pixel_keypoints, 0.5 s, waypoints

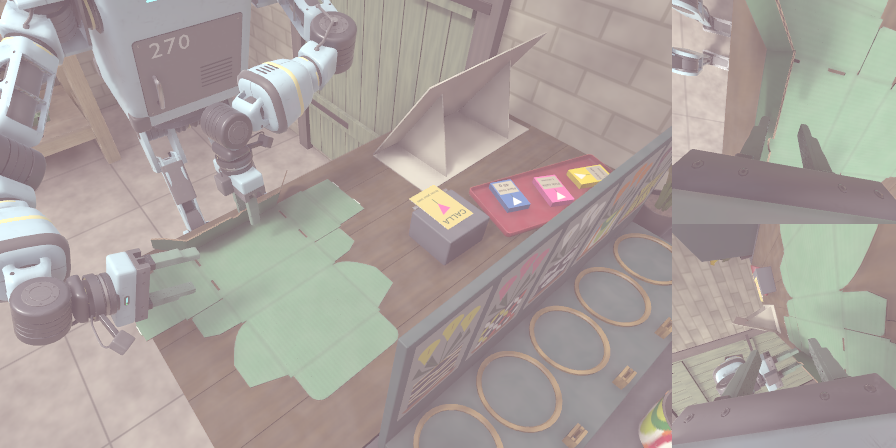R -244 80 740, 74 -19 64, -26 80 54, 66. L -185 -24 944, 5 73 68, 64 50 -58, 40. Base. Camera 736, 0 -69 -73

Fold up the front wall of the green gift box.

R277602502355541502351599502 L394415542408486550398470537 B500500500
